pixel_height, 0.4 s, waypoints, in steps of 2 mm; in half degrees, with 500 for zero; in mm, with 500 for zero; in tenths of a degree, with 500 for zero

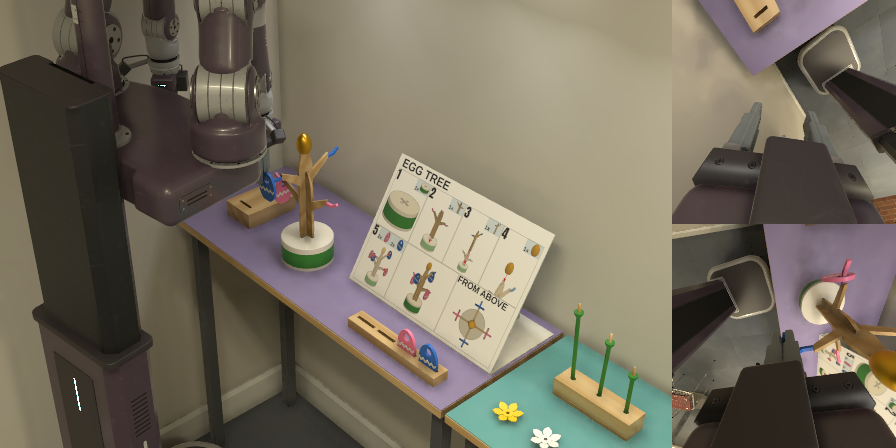R -165 1104 1897, 1 100 -1, 72 0 70, 6. L -366 1039 2026, 0 100 1, -2 1 -100, 61. Base. Camera 2130, 0 54 84, 100 0 0

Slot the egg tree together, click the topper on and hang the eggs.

R266176508500500500494 L169120545 B500500500
